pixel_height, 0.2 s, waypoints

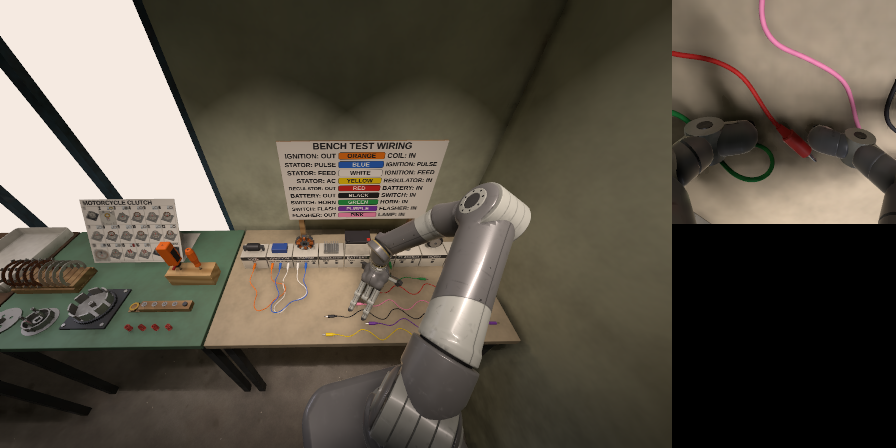R 155 899 543, -2 100 -3, -59 -4 -81, 38, tips 0 -32 158, 30 125 157, 0 29 160, -30 123 159. Base. Camera 907, 0 68 73, 100 0 0

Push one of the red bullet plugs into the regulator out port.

R372292004500499500491t500505500i500500500m500495500r500502498 B500500500
